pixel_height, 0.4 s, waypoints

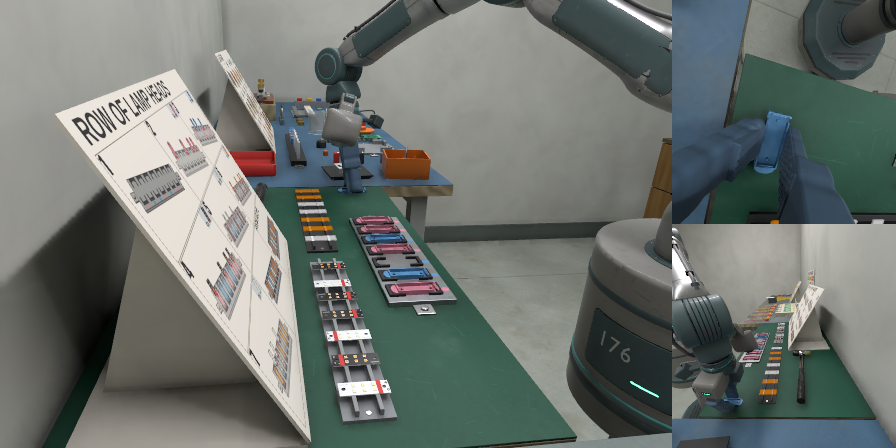R 46 296 1012, 16 97 -21, 9 -22 -97, 20. Base. Camera 310, 1 35 94, 100 -2 0

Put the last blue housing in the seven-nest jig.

R353180028499500500497 B500500500
